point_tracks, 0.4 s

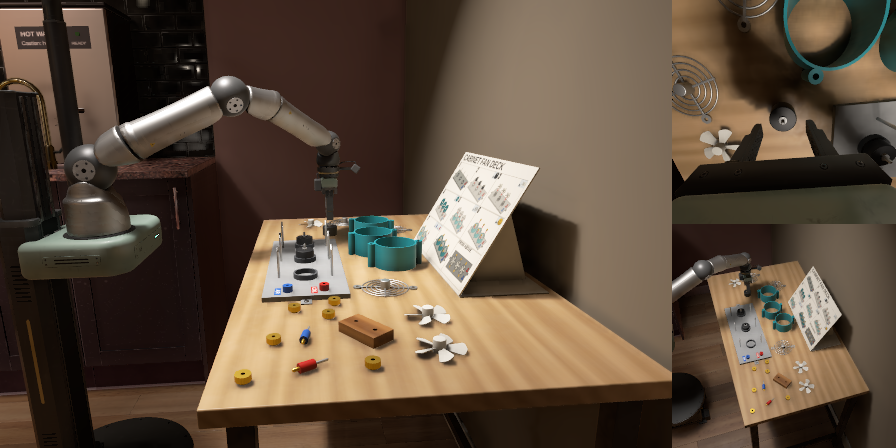R -21 -32 1482, 2 97 22, 7 22 -97, 61. Camera 374, -2 -97 -23
0: (327.6, 175.7, 1.455)
1: (327.7, 210.5, 1.521)
2: (329.2, 215.6, 1.442)

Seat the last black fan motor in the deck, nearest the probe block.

0: (327.6, 179.0, 1.457)
1: (327.8, 213.7, 1.523)
2: (329.3, 219.0, 1.445)
